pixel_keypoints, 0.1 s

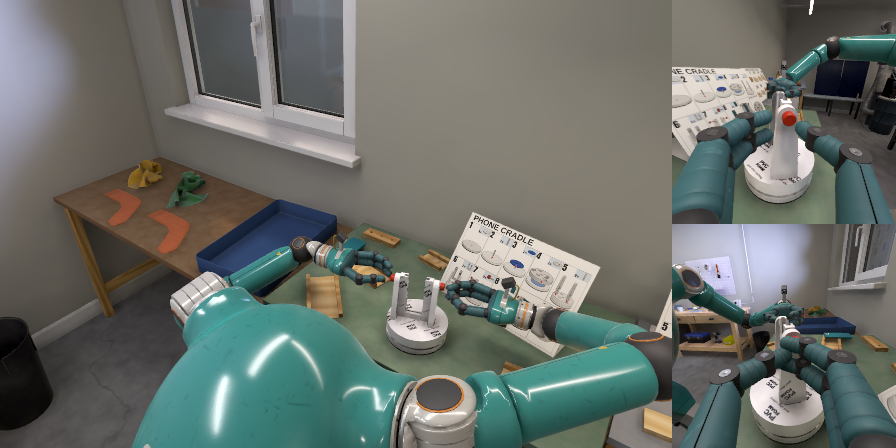R 266 161 1054, -88 -23 41, 47 -47 75, 0, tips 0 0 137, 12 4 143, -12 0 141. L 116 122 1124, 88 23 -41, -47 46 -75, 25, tips 0 21 146, 12 -21 147, -12 -20 147. Base. Camera 855, -2 -85 -52

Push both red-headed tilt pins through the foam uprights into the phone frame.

R673628494616615483622595505t500477507i500519506m500524507 L498551505536578503544561508t500500500i500499500m500499500 B500500500
